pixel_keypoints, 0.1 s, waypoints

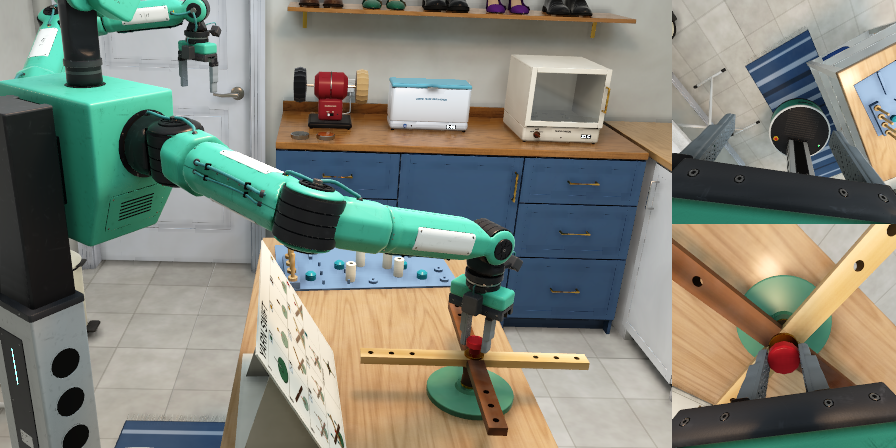R 268 226 1351, -4 93 37, 77 26 -58, 34. L -392 -397 2012, -4 93 37, 80 25 -55, 110. Base. Camera 818, 4 -93 -37

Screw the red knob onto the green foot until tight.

R645590500633670493642676507 L361228500379297500347287500 B500500500
